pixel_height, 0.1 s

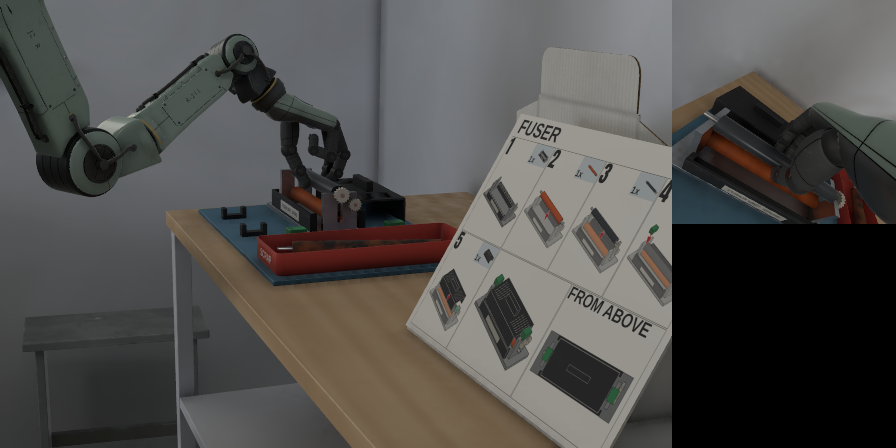R -33 322 1783, 13 99 3, 94 -14 30, 20, tips 20 36 149, 31 74 150, 8 75 149, -13 52 67. Base. Camera 411, 0 22 97, 100 -1 0

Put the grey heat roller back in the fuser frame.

R316179084500500500486t505536486i497482493m499484493r500500500 B500500500
